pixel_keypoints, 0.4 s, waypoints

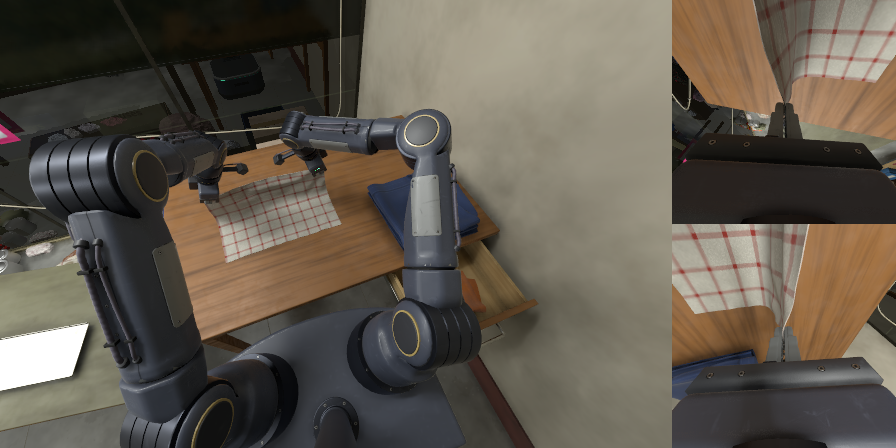R -54 -181 825, 20 23 95, -41 -86 29, 2. L -387 -76 747, -40 42 81, 27 90 -33, 2. Base. Head -17 57. Camera 1503, 0 -54 -84

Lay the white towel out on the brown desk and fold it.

R486456510494468516493464510 L388497509386519515385513509 B500500500
